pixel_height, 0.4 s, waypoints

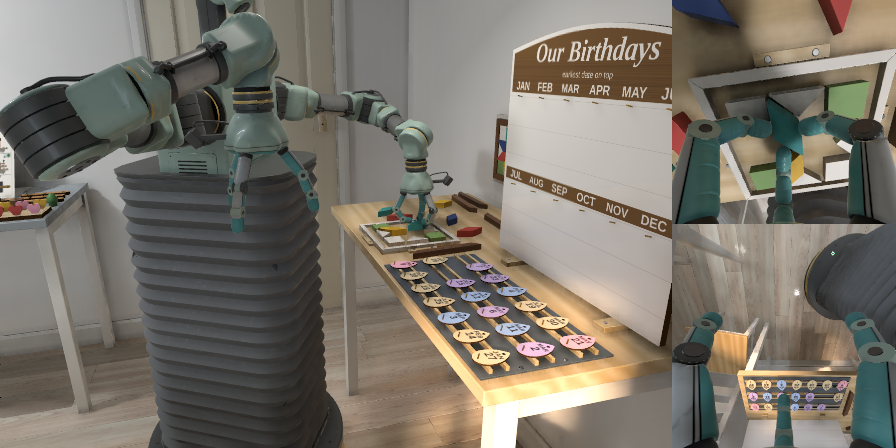R -124 210 742, 0 100 0, 28 0 96, 142, tips 0 -82 147, 71 41 147, -71 41 147. L 217 436 1329, 3 100 -5, 58 -6 -82, 32, tips 0 26 133, 19 -12 132, -19 -12 132. Base. Camera 468, -1 31 95, 100 4 0

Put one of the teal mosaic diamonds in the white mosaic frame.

R261207257 L416225023500500500485t500495498i499504499m501504499 B500500500
